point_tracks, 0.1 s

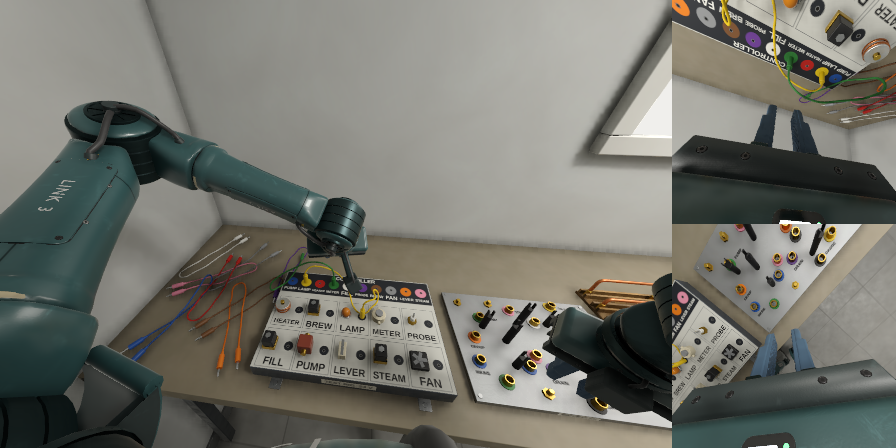R 324 214 309, 17 69 70, 73 39 -57, 22. L -4 67 524, -5 32 94, -100 5 -7, 22. Base. Head 20 34. Camera 537, 0 -83 -56
0: (637.4, 353.5, 0.225)
1: (550.8, 366.5, 0.321)
2: (590.8, 390.2, 0.297)
10: (336.3, 238.2, 0.410)
11: (324.6, 252.2, 0.522)
12: (342.3, 251.1, 0.525)
base: (0.000, 0.000, 0.000)
head: (0.348, 0.600)

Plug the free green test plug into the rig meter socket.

0: (637.3, 353.4, 0.225)
1: (550.8, 366.4, 0.321)
2: (590.7, 390.0, 0.297)
10: (335.4, 236.4, 0.410)
11: (324.1, 251.2, 0.522)
12: (341.9, 249.7, 0.525)
head: (0.346, 0.600)
